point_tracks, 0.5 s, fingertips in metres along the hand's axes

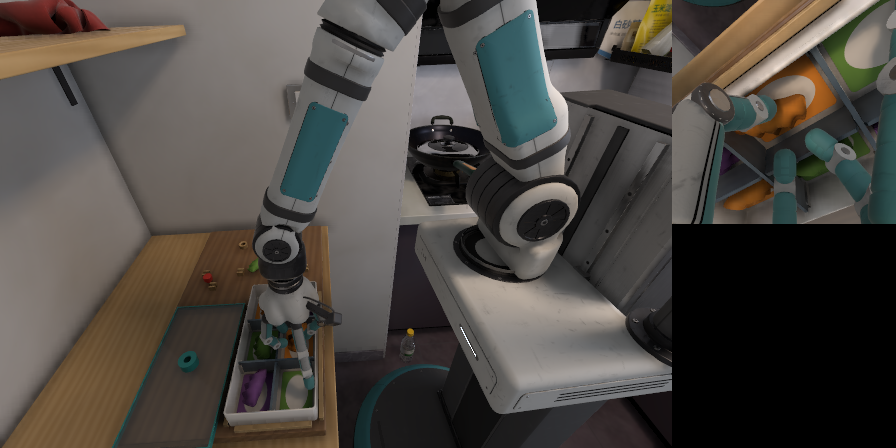R -83 219 608, 1 81 59, -100 4 -3, 34, tips 0 -23 146, 100 -32 140, 14 21 146, -15 22 145, -89 -29 145. Base. Camera 598, -3 -81 -59
0: (286.9, 292.3, 0.538)
1: (306.9, 332.3, 0.609)
2: (279.9, 333.7, 0.607)
3 thumb: (0.000, -0.023, 0.146)
4 index: (0.100, -0.032, 0.140)
5 middle: (0.014, 0.021, 0.146)
6 ring: (-0.015, 0.022, 0.145)
7 little: (-0.089, -0.029, 0.145)
base: (0.000, 0.000, 0.000)

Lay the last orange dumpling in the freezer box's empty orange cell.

0: (280.6, 275.7, 0.534)
1: (306.3, 318.6, 0.603)
2: (269.9, 319.0, 0.604)
3 thumb: (0.000, -0.030, 0.146)
4 index: (0.107, -0.035, 0.135)
5 middle: (0.018, 0.025, 0.146)
6 ring: (-0.023, 0.033, 0.148)
7 little: (-0.111, -0.036, 0.130)
